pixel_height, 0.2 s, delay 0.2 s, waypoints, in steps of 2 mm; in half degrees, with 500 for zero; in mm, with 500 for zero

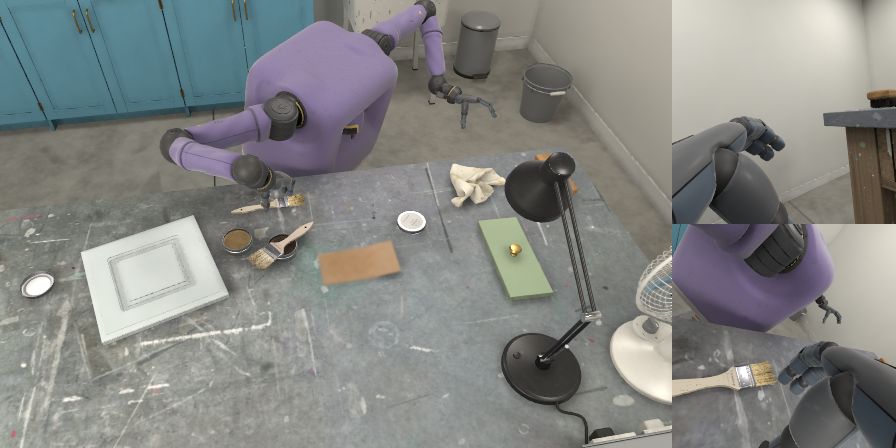R -163 1018 1053, 0 100 0, 61 0 79, 65, tips 17 0 106, 26 80 107, 7 80 107. L 502 1169 1608, 31 64 -70, -87 48 5, 83, tips 17 15 102, 26 -96 105, 7 -96 105. Camera 2010, 0 73 69, 100 1 0

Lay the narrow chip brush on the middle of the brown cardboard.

R278191490501449500501t500499500i500500500m500501500 L478119420501500500500t500500500i500499500m500500500
